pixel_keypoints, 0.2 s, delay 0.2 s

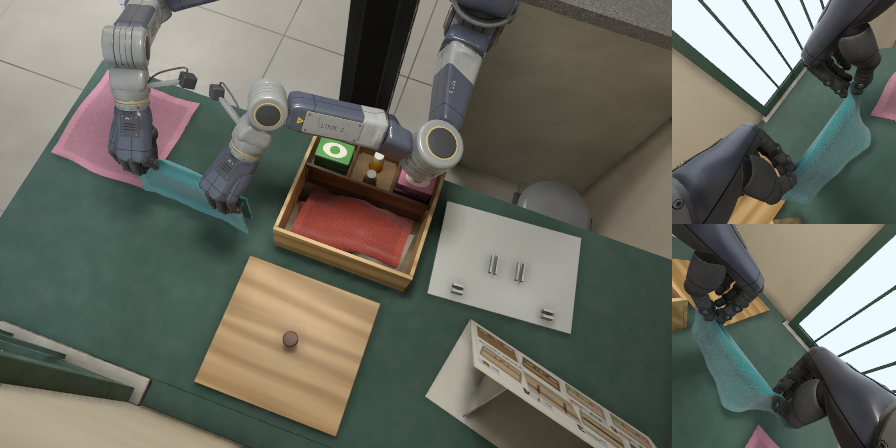R -361 -116 1047, -8 37 93, -6 93 -37, 2, tips 15 30 124, 20 47 125, 2 47 125, -13 47 122, -28 49 110. L -216 -54 1036, -7 38 92, 68 -66 32, 0, tips 16 -31 124, 21 -46 124, 6 -47 125, -13 -47 121, -28 -49 109. Base. Camera 1130, 7 -36 -93

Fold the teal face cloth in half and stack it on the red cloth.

R301341458319389461317399463t503527491i499486494m502493496l500501500 L385392458396436461390444463t502476491i498512493m500507496r500500500l500500500 B500500500
